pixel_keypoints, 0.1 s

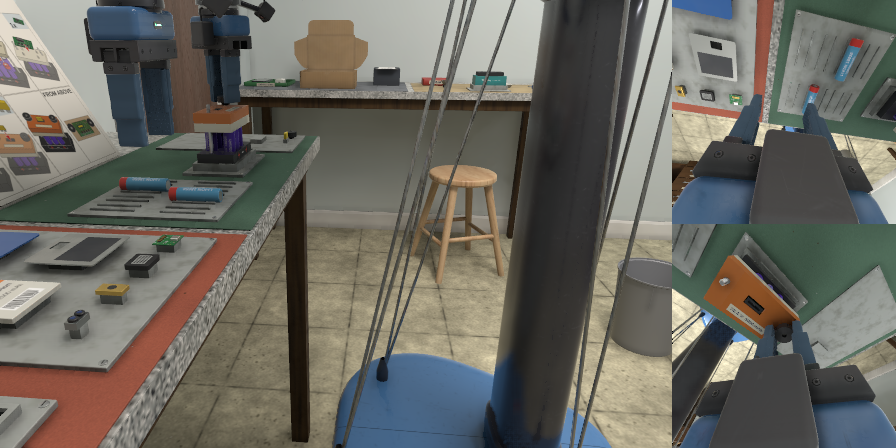R -187 -218 848, 0 94 35, -77 -23 60, 24. L -209 -105 557, 0 94 35, 9 -34 93, 58. Base. Camera 1001, 0 -94 -35

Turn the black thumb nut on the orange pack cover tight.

R383192500391309496387305505 L297183500
